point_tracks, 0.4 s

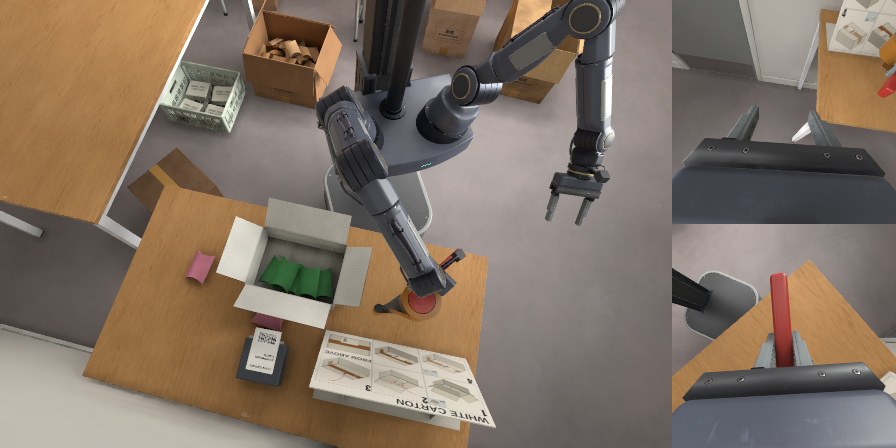R 296 134 1125, 37 1 93, 65 71 -27, 22. L 630 -15 1081, -12 92 37, -99 -15 6, 71. Base. Camera 1226, -1 -35 -94
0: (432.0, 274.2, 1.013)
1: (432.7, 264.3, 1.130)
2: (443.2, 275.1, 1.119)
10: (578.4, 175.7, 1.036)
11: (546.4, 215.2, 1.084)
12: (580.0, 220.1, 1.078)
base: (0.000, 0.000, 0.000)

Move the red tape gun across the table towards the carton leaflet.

0: (429.9, 278.1, 1.087)
1: (434.8, 271.6, 1.200)
2: (439.3, 276.9, 1.194)
10: (578.3, 175.7, 1.036)
11: (546.3, 215.2, 1.084)
12: (579.9, 220.1, 1.078)
